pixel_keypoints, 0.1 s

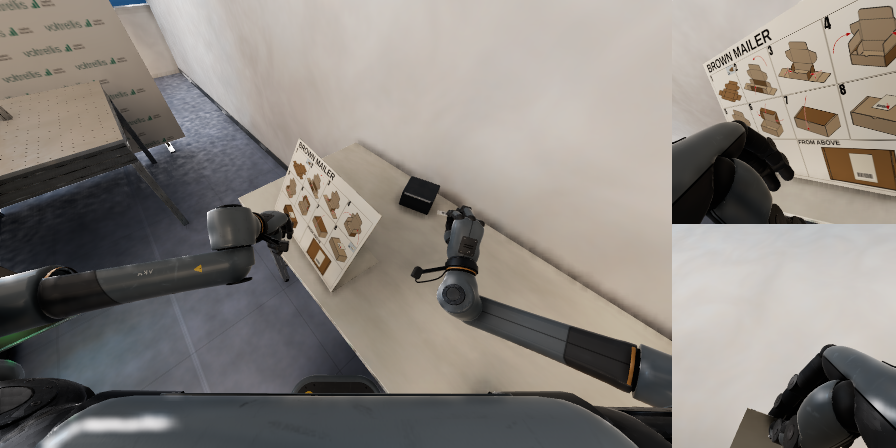R 308 -19 595, 22 -44 87, 21 -85 -48, 0, tips 17 40 123, 24 51 124, 6 54 124, -14 43 56. L -145 50 607, 1 63 78, -20 76 -61, 36, tips 16 -20 124, 26 -73 125, 6 -73 124, -15 -73 121. Base. Head 0 51. Camera 672, 0 -63 -78

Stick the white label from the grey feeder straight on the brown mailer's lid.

R634540456617506464622496463t502510497i499492497m500497499r500500500 L435480498441539494449509503t500500500i500500500m500499501r500500500 B500500500 E499500
